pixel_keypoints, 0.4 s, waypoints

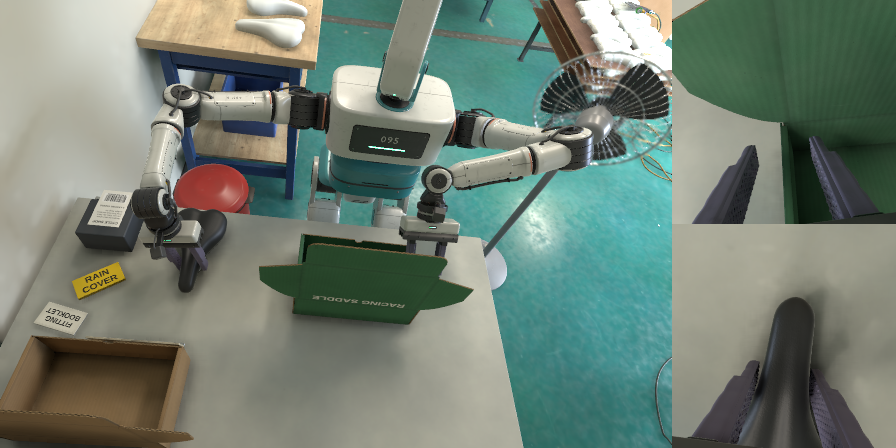R -373 105 1049, 4 58 82, -100 1 5, 52. L 204 148 977, -9 97 24, -99 -7 -11, 55. Base. Camera 1781, 12 -57 -81

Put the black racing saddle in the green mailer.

R339497441368540447344539447 L590519500
